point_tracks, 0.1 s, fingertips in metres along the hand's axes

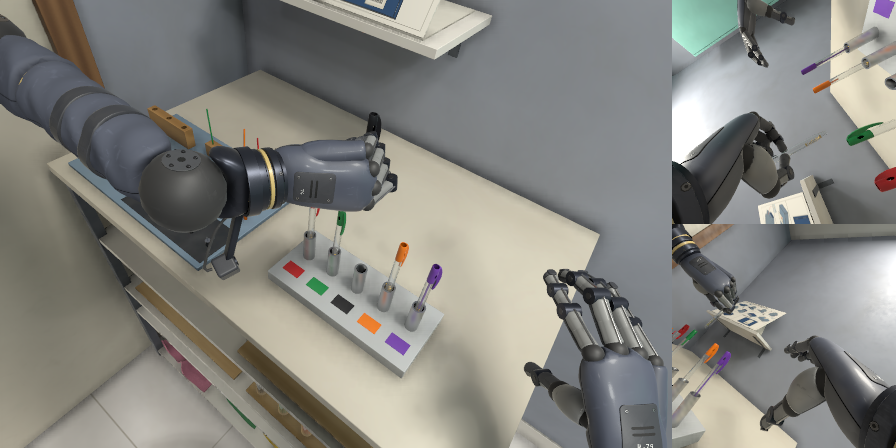R 226 112 432, -10 -37 92, 4 -93 -37, 96, tips 15 -12 123, 21 106 124, 4 106 125, -13 107 122, -28 104 102. L 40 -77 484, 43 -49 76, -90 -33 29, 0, tips 18 -36 106, 19 -54 108, 6 -45 64, -10 -42 58, -22 -41 52. Base. Camera 553, 8 -68 -72
0: (631.9, 417.9, 0.321)
1: (532.8, 369.8, 0.454)
2: (558.1, 279.5, 0.411)
3 thumb: (0.015, -0.012, 0.123)
4 index: (0.021, 0.106, 0.124)
5 middle: (0.004, 0.106, 0.125)
6 ring: (-0.013, 0.107, 0.122)
7 little: (-0.028, 0.104, 0.102)
10: (324.0, 203.7, 0.393)
11: (360.8, 156.3, 0.487)
12: (376.1, 161.1, 0.481)
13 thumb: (0.018, -0.036, 0.106)
14 index: (0.019, -0.054, 0.108)
15 middle: (0.006, -0.045, 0.064)
16 ring: (-0.010, -0.042, 0.058)
17 little: (-0.022, -0.041, 0.052)
base: (0.000, 0.000, 0.000)

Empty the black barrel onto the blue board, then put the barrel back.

0: (632.5, 418.4, 0.322)
1: (533.3, 370.2, 0.454)
2: (558.7, 280.0, 0.411)
10: (327.7, 187.0, 0.392)
11: (350.0, 147.8, 0.495)
12: (366.0, 150.6, 0.491)
13 thumb: (0.018, -0.039, 0.105)
14 index: (0.019, -0.049, 0.106)
16 ring: (-0.010, -0.041, 0.058)
17 little: (-0.021, -0.041, 0.053)
